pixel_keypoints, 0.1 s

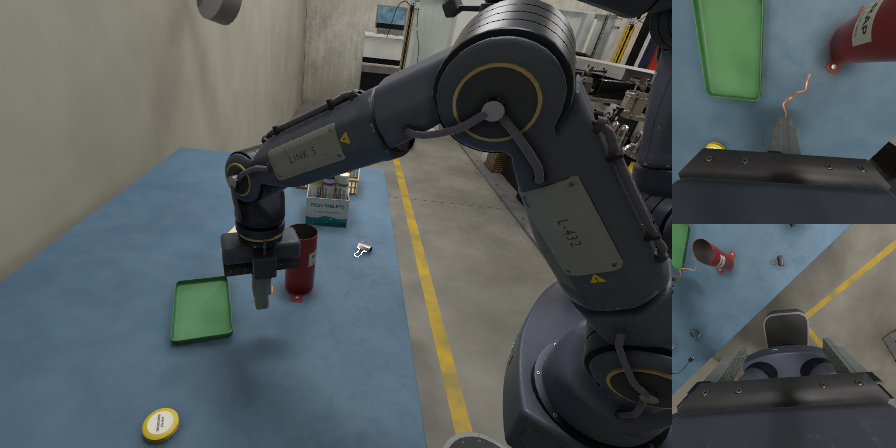R 240 -197 634, -9 86 50, 63 -34 70, 110. L -121 123 606, -9 86 50, 94 -9 32, 0. Camera 504, 9 -86 -50

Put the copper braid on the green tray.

R660208500 L391512518402602517387606515
